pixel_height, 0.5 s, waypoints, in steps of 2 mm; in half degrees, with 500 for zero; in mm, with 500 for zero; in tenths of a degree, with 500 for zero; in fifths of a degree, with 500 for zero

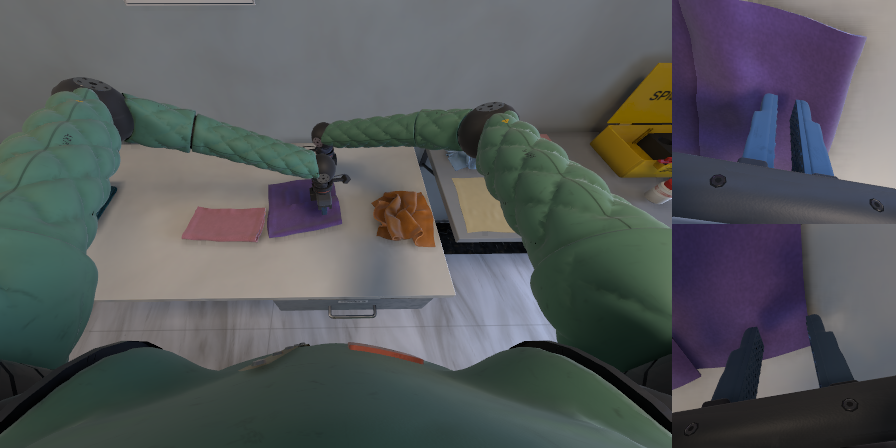R -42 747 723, 0 100 0, -15 0 99, 36. L -44 733 546, 0 100 0, 15 0 -99, 13. Base. Head 0 56. Camera 1579, 0 84 55, 100 0 0

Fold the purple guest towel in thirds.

R325181405500501500500 L326215410500501500500 B500500500 E503499
